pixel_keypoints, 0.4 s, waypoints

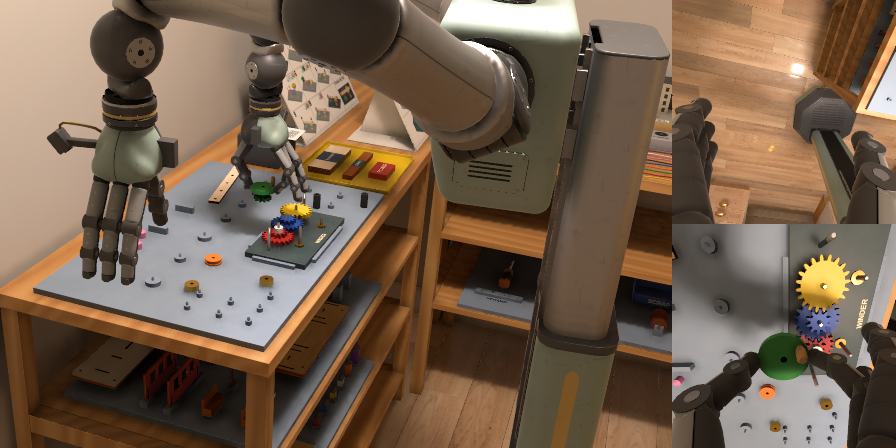R -143 -79 1723, -6 90 43, 96 17 -22, 42, tips 0 -31 144, 23 78 145, 0 29 146, -23 78 145. L -238 18 1041, -6 90 43, 21 -41 89, 126, tips 0 76 145, 23 -74 147, 0 -74 147, -23 -74 147. Base. Camera 806, 6 -90 -43

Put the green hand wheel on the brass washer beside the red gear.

R460373475447463467470459485t500515496i500500500m500479494r500500500 L296380500 B500500500
